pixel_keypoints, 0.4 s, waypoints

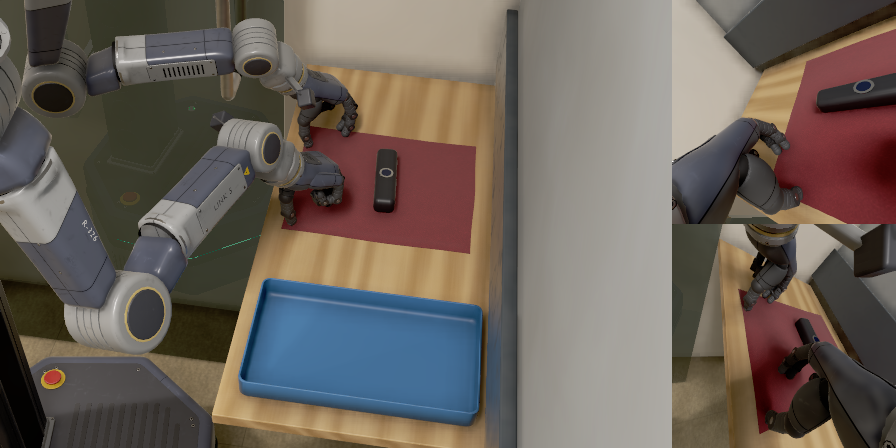R -43 -27 1442, -1 68 73, 73 -49 47, 52, tips 15 13 124, 24 81 125, 6 80 125, -10 40 67, -22 39 60. L -17 -152 1566, -1 69 72, -85 37 -37, 52, tips 15 -13 124, 24 -80 125, 7 -81 125, -10 -40 66, -21 -39 60. Base. Camera 1029, 4 -70 -71

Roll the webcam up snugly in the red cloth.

R471390502455492502487460501t500503500i500497500m500497500r500500500l500500500 L489282501472377502506358501t500498500i500503500m500503500r500500500l500500500 B500500500
